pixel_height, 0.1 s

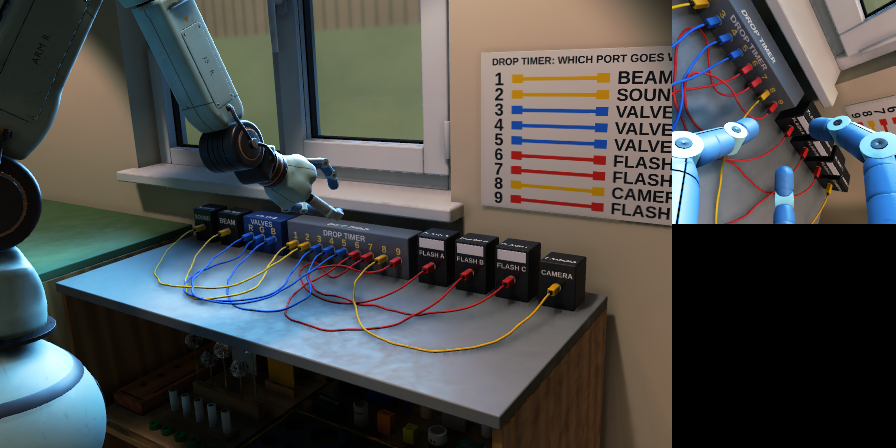R -33 283 1183, 53 52 67, 84 -42 -34, 49, tips 0 -33 147, 28 16 147, -28 16 147. Base. Camera 484, -2 27 96, 100 6 0

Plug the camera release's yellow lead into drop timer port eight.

done
